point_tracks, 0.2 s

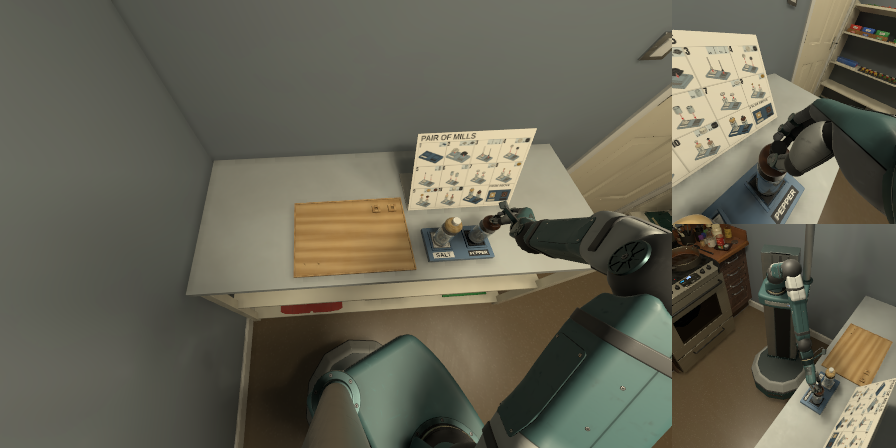R 519 -18 806, -19 2 98, 92 -36 19, 20, tips 15 28 124, 24 62 126, 7 63 125. Base. Head 62 62. Camera 885, 0 -47 -88
0: (533.8, 215.2, 0.688)
1: (492.6, 219.4, 0.802)
2: (502.5, 215.1, 0.809)
3: (0.015, 0.028, 0.124)
4: (0.024, 0.062, 0.126)
5: (0.007, 0.063, 0.125)
base: (0.000, 0.000, 0.000)
head: (1.083, 1.081)

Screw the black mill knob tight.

0: (532.0, 207.8, 0.691)
1: (492.4, 220.0, 0.801)
2: (501.8, 213.6, 0.812)
3: (0.015, 0.025, 0.124)
4: (0.024, 0.065, 0.126)
5: (0.007, 0.065, 0.125)
